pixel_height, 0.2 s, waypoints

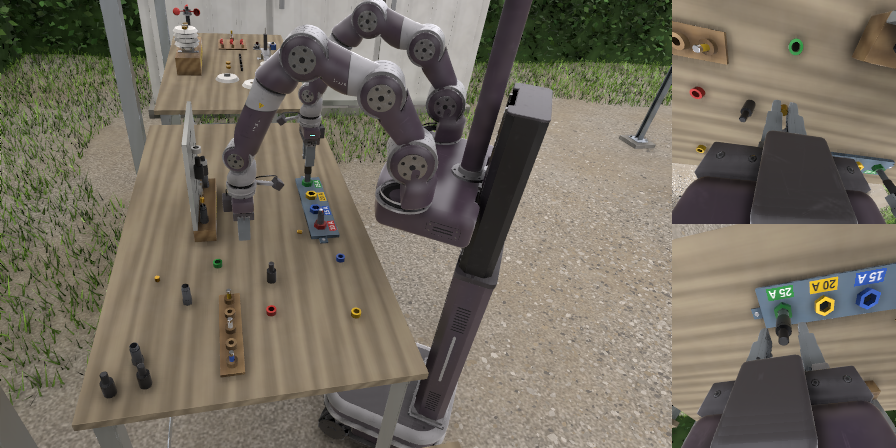R -36 705 1314, 1 100 0, 23 0 -97, 40. L -178 709 905, 0 100 0, -21 0 98, 10. Base. Camera 815, 5 59 81, 100 -8 0

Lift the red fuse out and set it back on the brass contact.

R308146156500501499482 L244232107500500501490
